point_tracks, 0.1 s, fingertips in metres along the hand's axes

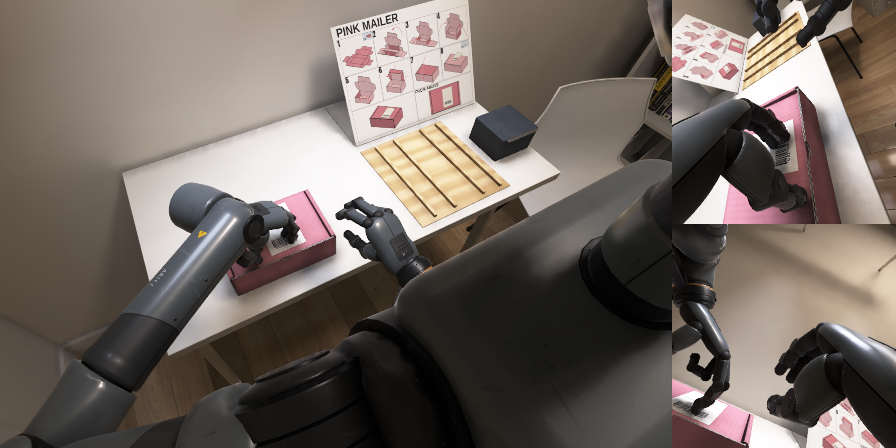R 22 2 688, -61 -24 76, -20 -88 -43, 26, tips 17 26 123, 25 68 125, 6 68 124, -13 40 67. L -125 45 746, -6 59 80, -68 56 -47, 60, tips 17 -8 124, 27 -84 125, 6 -85 124, -13 -40 67. Base. Camera 1501, 0 -59 -81
0: (394.3, 242.3, 0.597)
1: (349.1, 234.9, 0.698)
2: (344.6, 213.2, 0.678)
3 thumb: (0.017, 0.026, 0.123)
4 index: (0.025, 0.068, 0.125)
5 middle: (0.006, 0.068, 0.124)
6 ring: (-0.013, 0.040, 0.067)
10: (267.6, 208.0, 0.649)
11: (257.1, 257.6, 0.727)
12: (287.4, 233.9, 0.765)
13 thumb: (0.017, -0.008, 0.124)
14 index: (0.027, -0.084, 0.125)
15 middle: (0.006, -0.085, 0.124)
16 ring: (-0.013, -0.040, 0.067)
base: (0.000, 0.000, 0.000)

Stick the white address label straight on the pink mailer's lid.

0: (393.9, 241.8, 0.598)
1: (348.8, 234.6, 0.699)
2: (344.3, 212.9, 0.679)
10: (267.3, 206.2, 0.648)
11: (255.7, 257.1, 0.724)
12: (286.7, 233.7, 0.763)
13 thumb: (0.017, -0.008, 0.123)
14 index: (0.027, -0.085, 0.125)
15 middle: (0.006, -0.086, 0.124)
16 ring: (-0.013, -0.040, 0.066)
